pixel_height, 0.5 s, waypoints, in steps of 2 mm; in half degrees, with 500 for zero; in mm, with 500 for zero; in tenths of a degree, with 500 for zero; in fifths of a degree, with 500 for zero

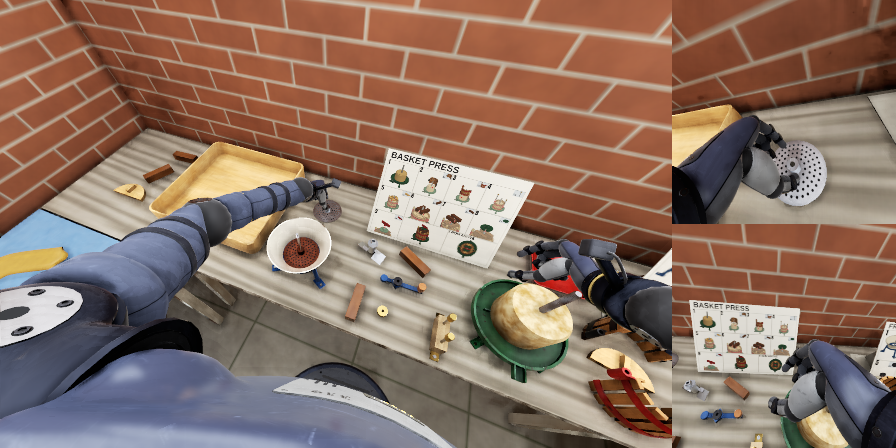R 374 469 231, -39 87 31, 63 0 78, 27, tips 15 18 125, 15 76 125, 6 44 74, -10 40 66, -21 39 60. L -37 730 612, 29 96 1, 4 0 -100, 27, tips 15 -18 124, 15 -75 125, 7 -44 74, -10 -40 66, -21 -39 60. Base. Head 17 55. Camera 1543, 0 82 57, 100 0 0

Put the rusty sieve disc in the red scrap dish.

R519262537500500500501t500500500i500500500m500500501r500500499l500499499 L326207392500500500501t500500499i500500500m500500500l501500500 B500500500
